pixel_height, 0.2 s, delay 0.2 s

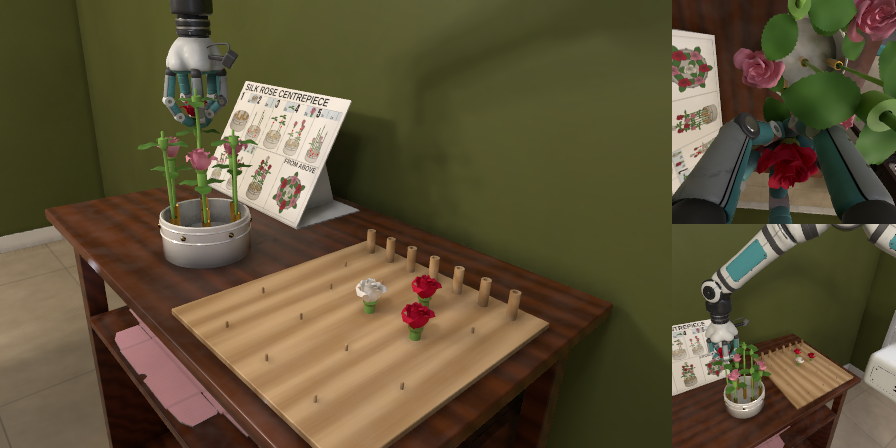R -251 178 946, 0 100 0, -100 0 7, 8, tips 0 -8 143, 8 -5 143, 10 16 141, -10 0 142, -5 -5 143. Base. Camera 418, 1 37 93, 100 -3 0

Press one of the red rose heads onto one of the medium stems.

R199118243504500497511t500523481i469515469m484474478r526478470l531515468 B500500500
